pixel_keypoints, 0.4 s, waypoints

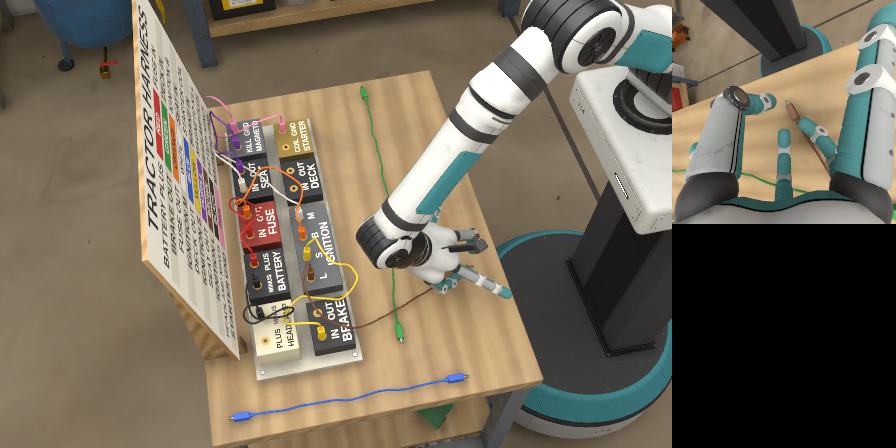R 227 65 1276, 61 16 78, -65 67 37, 40, tips 0 -28 146, 110 -35 132, 16 23 147, -16 23 147, -112 -36 130. Base. Camera 1171, -5 -55 -84

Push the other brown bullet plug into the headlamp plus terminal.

R590539502635534501610568502t500500500i503499496m501500500r500500500l499499499
